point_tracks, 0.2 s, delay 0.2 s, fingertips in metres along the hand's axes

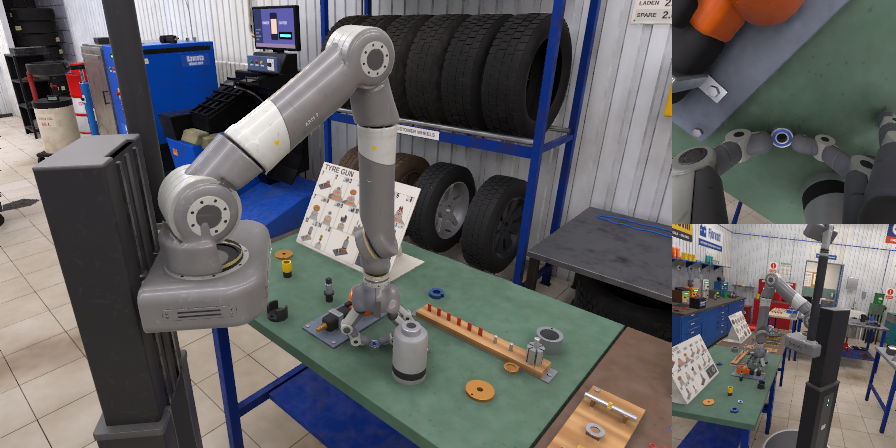R 96 293 1175, 2 92 40, 100 -2 -2, 20, tips 0 -25 158, 30 115 164, 0 19 159, -30 116 164. Base. Camera 752, -2 -91 -40
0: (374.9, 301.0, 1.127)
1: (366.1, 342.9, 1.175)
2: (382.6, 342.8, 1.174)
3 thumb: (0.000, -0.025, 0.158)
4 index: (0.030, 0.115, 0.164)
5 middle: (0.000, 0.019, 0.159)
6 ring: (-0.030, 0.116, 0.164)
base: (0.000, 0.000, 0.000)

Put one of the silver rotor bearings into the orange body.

0: (374.8, 299.1, 1.125)
1: (369.1, 341.1, 1.173)
2: (379.4, 341.0, 1.172)
3 thumb: (0.000, -0.020, 0.156)
4 index: (0.030, 0.107, 0.170)
5 middle: (0.000, 0.013, 0.158)
6 ring: (-0.030, 0.107, 0.170)
